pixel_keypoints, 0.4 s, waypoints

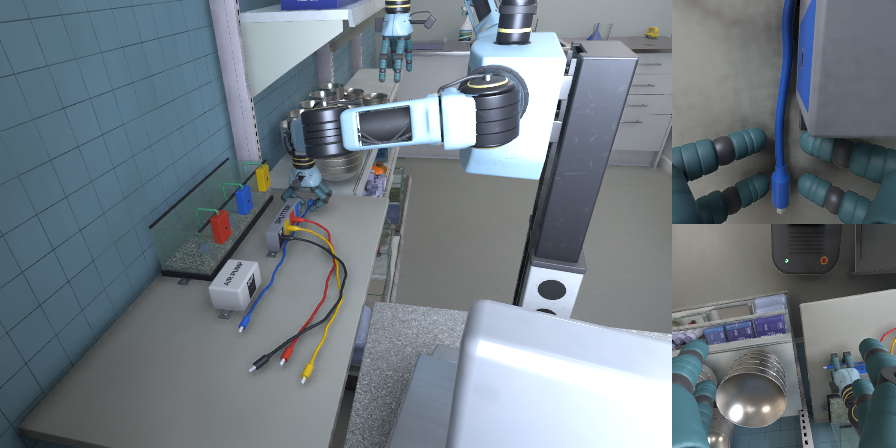R 152 -387 1062, 5 86 51, -36 49 -79, 112, tips 19 -66 131, 19 66 131, -19 66 131, -19 -66 131. L -78 -37 1165, 4 87 49, -98 -7 20, 19, tips 19 17 107, 19 -19 109, -19 -18 109, -19 18 109. Base. Camera 1465, -5 -86 -51

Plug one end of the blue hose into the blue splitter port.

R560193499565264499552280499 L468422503466481502477482503t500497502i500505500m500505500r500495500
